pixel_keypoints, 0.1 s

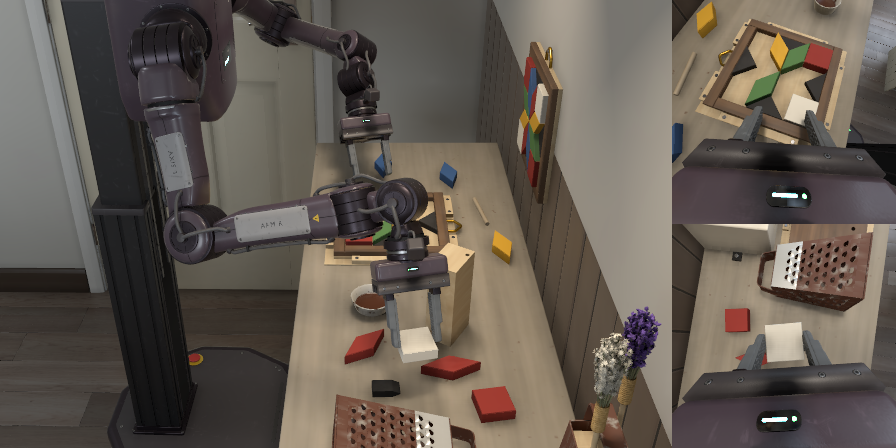R 123 171 1249, 11 99 7, -98 12 -15, 53. L 79 -114 1768, 16 98 -14, -97 14 -19, 61. Base. Camera 939, -2 -84 -54

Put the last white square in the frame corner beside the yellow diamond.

R544526521574632524537644520 L528333506526414505557405509 B500500500
